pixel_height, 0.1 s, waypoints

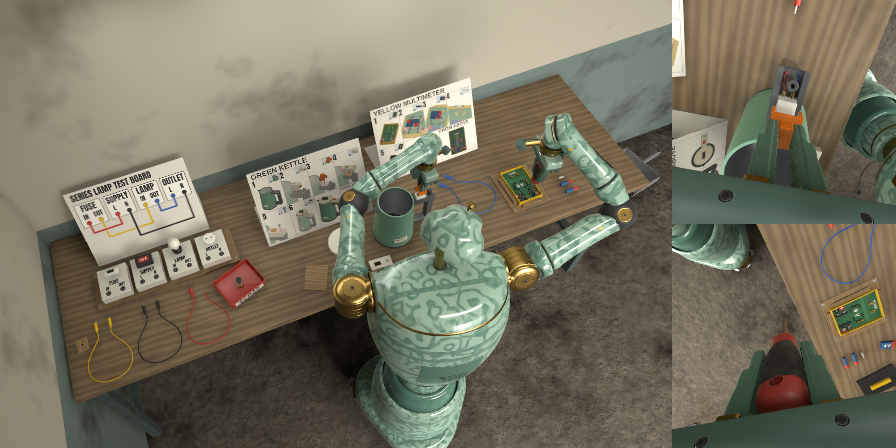R 576 1443 1048, 0 100 0, -14 0 99, 32. L 243 1616 1131, 0 100 -1, 35 -1 -94, 13. Base. Camera 1862, -3 85 52, 100 3 0

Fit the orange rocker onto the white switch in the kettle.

R537172419500499500468 L420187231500501500487 B500500501
